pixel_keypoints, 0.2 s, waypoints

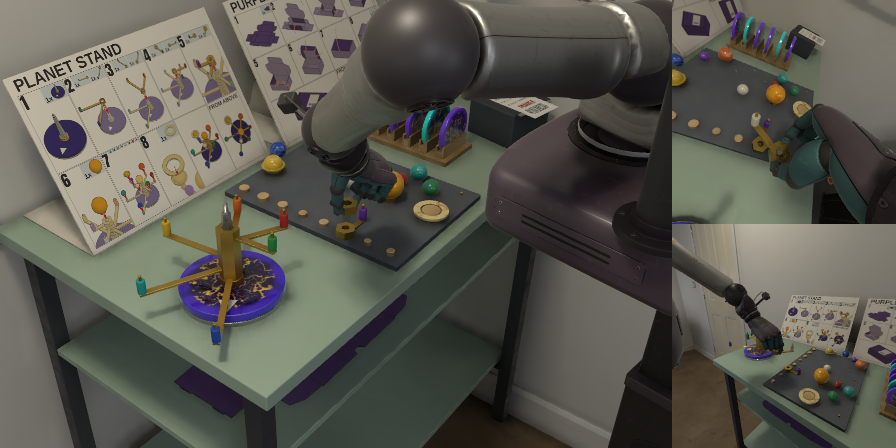R 19 -33 1232, -21 68 70, 69 -40 60, 13, tips 15 27 124, 15 66 125, 7 45 62, -10 43 56, -22 42 51. Base. Camera 764, 0 -83 -56

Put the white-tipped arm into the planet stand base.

R527363495501462489505453486t504533486i507466484m500500500r500500500l501499500 B500500500
